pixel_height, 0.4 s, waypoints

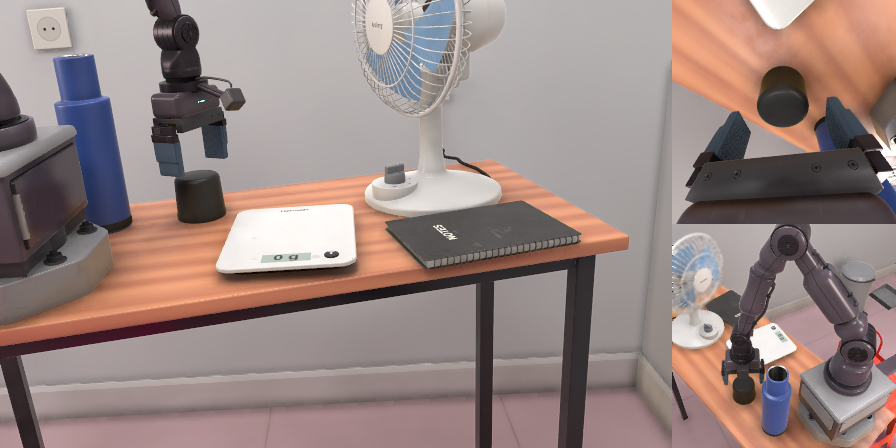R -228 239 979, 0 100 0, -46 0 -89, 94. Camera 330, -2 34 94, 100 7 0

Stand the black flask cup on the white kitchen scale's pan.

R198187046
